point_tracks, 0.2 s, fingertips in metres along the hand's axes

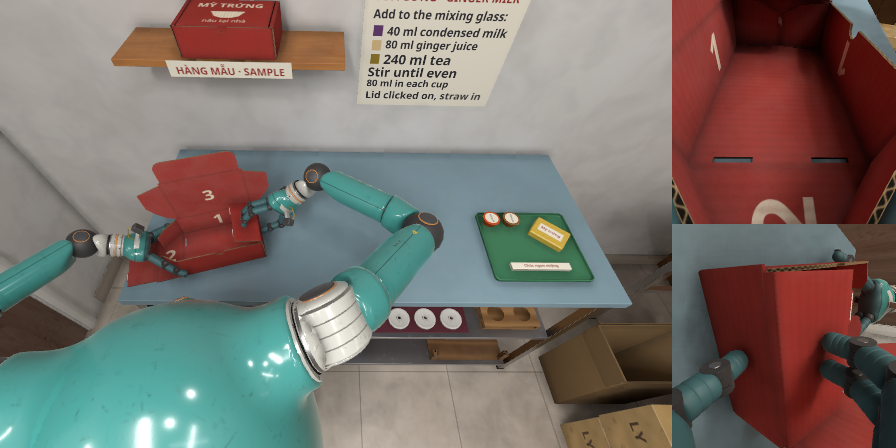R -227 2 936, -77 52 37, -58 -34 -74, 55, tips 0 -36 145, 12 36 146, -12 35 146. L -429 69 942, 88 8 46, 23 77 -59, 126, tips 0 83 142, 12 -90 139, -12 -84 142. Base. Camera 833, 2 -60 -80
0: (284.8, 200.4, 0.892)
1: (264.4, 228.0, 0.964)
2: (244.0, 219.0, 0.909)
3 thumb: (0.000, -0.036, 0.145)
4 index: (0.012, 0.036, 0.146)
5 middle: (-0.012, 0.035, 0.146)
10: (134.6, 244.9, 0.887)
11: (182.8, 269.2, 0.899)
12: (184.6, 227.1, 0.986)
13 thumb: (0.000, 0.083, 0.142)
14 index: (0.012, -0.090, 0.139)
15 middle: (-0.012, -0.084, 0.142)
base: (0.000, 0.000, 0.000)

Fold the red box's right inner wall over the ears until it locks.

0: (279.1, 197.9, 0.878)
1: (261.2, 226.0, 0.953)
2: (244.1, 220.5, 0.914)
3 thumb: (0.000, -0.031, 0.145)
4 index: (0.012, 0.033, 0.146)
5 middle: (-0.012, 0.032, 0.146)
10: (135.2, 245.2, 0.887)
11: (183.6, 269.3, 0.900)
12: (185.0, 227.1, 0.986)
13 thumb: (0.000, 0.075, 0.146)
14 index: (0.012, -0.084, 0.142)
15 middle: (-0.012, -0.074, 0.147)
